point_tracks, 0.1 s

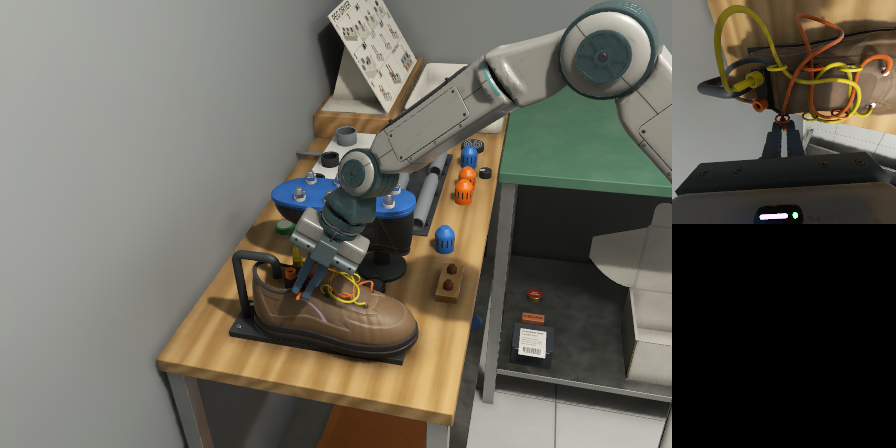R -52 101 1023, -44 78 44, 88 48 2, 7. Camera 786, -6 -83 -55
0: (336.0, 227.8, 0.971)
1: (295.2, 282.3, 1.023)
2: (310.0, 290.4, 1.024)

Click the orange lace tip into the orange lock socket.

0: (333.0, 230.3, 0.949)
1: (293.9, 286.9, 1.002)
2: (305.3, 292.7, 1.003)
